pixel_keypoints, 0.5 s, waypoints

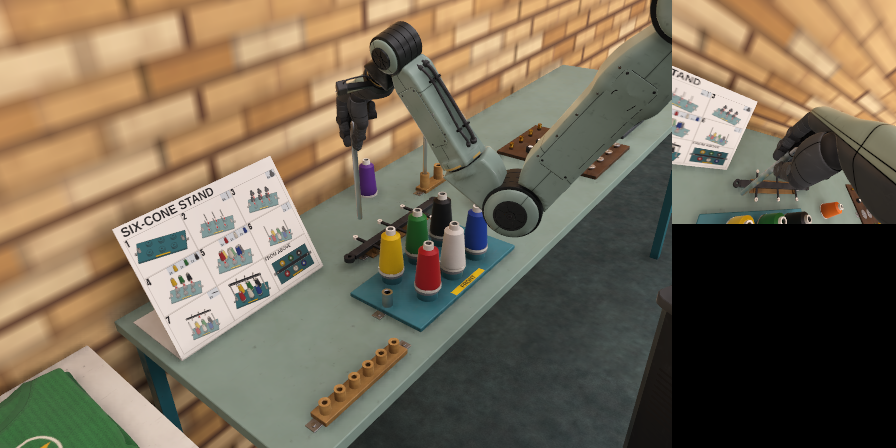R 40 -173 1214, 2 81 59, -39 -54 75, 0, tips 19 47 148, 31 68 150, 8 63 149, -13 51 67. Base. Camera 1667, -7 -85 -52

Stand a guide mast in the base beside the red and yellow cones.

R544360457545445459540438459t503508498i498492497m500500500r500499501 B500500500
